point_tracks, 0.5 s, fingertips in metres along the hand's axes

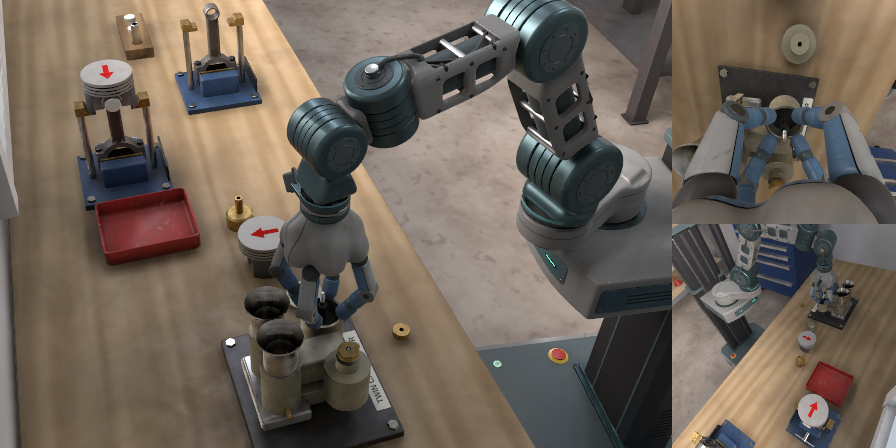R -18 103 1052, -3 76 65, 95 23 -23, 36, tips 0 -27 157, 27 0 158, 0 28 157, -28 0 158. Camera 875, 3 -76 -65
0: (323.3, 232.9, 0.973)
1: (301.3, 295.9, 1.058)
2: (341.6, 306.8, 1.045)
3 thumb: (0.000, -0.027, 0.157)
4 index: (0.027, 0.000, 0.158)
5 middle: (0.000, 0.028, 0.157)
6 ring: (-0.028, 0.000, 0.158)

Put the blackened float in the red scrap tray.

0: (323.3, 232.9, 0.973)
1: (307.7, 297.6, 1.056)
2: (335.1, 305.0, 1.047)
3 thumb: (0.000, -0.018, 0.157)
4 index: (0.016, 0.000, 0.158)
5 middle: (0.000, 0.018, 0.158)
6 ring: (-0.018, 0.000, 0.158)
